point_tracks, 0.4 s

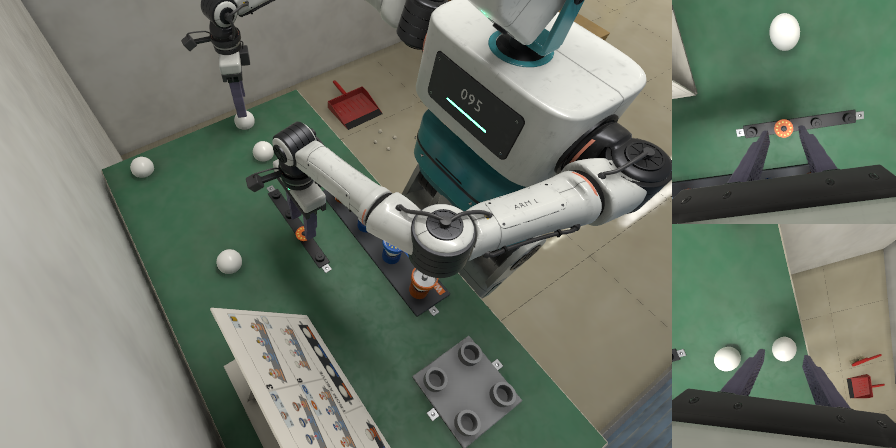R -257 -329 1111, -1 54 84, -17 -83 53, 70. L -74 -1 929, -1 53 85, -54 -72 44, 54. Base. Camera 848, 1 -53 -85
0: (230.9, 63.1, 1.010)
1: (240.7, 112.9, 1.087)
2: (239.0, 90.5, 1.135)
10: (298.8, 190.9, 0.828)
11: (294.0, 211.1, 0.946)
12: (310.5, 234.4, 0.913)
base: (0.000, 0.000, 0.000)

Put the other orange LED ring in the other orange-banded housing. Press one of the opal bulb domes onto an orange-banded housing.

0: (232.1, 73.5, 1.035)
1: (241.8, 121.4, 1.113)
2: (240.3, 99.0, 1.160)
10: (299.9, 198.4, 0.848)
11: (295.1, 217.2, 0.966)
12: (311.3, 240.3, 0.934)
